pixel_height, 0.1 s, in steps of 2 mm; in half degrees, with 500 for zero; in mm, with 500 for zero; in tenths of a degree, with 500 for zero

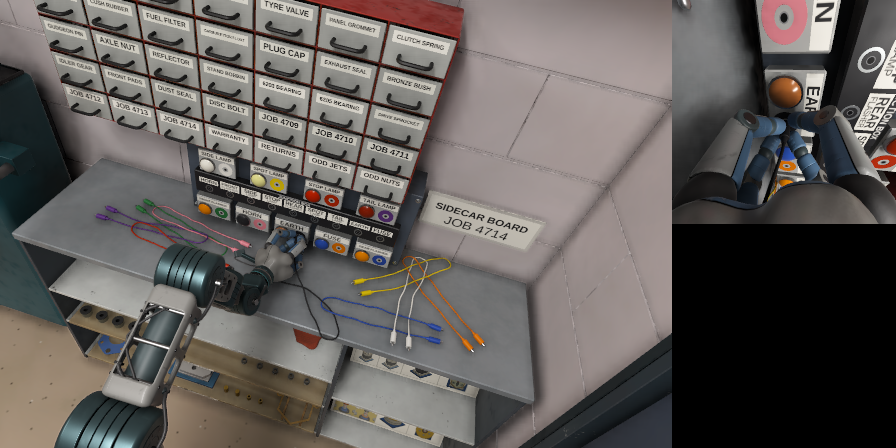R 11 891 816, 44 12 89, 67 -70 -24, 7, tips 0 -10 154, 20 0 158, 0 16 156, -20 0 158. Base. Camera 1644, 10 70 71, 99 -14 0

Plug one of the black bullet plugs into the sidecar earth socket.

R294241377500500500518t500489497i500500500m500508499r500500500 B500500500
